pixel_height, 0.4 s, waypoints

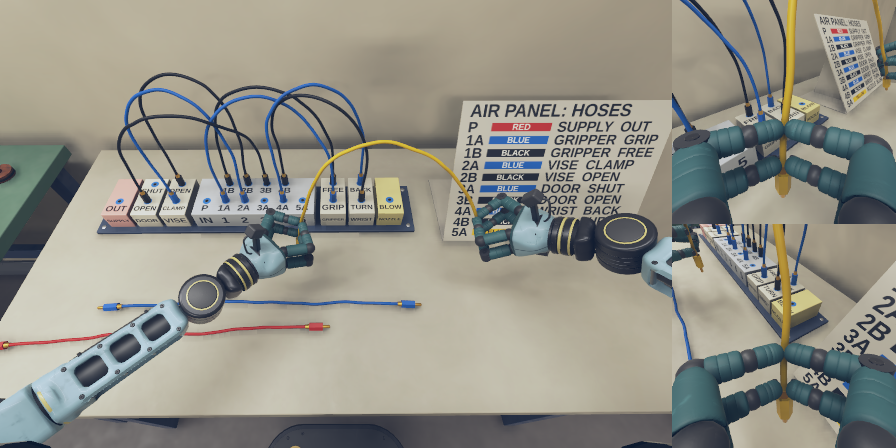R 257 509 365, -69 50 52, 56 -10 82, 0, tips 19 -7 109, 19 8 109, -19 9 109, -19 -9 109. L -58 512 363, 67 13 73, 73 4 -68, 0, tips 19 8 109, 19 -8 109, -19 -9 109, -19 8 109. Base. Head 0 54. Camera 643, 0 81 58, 100 0 0

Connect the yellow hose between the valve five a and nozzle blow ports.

R421197150523534522500t500507495i500489492m500489491r500511491 L300199148513444491500t500493494i500510492m500511491r500489492 B500500500
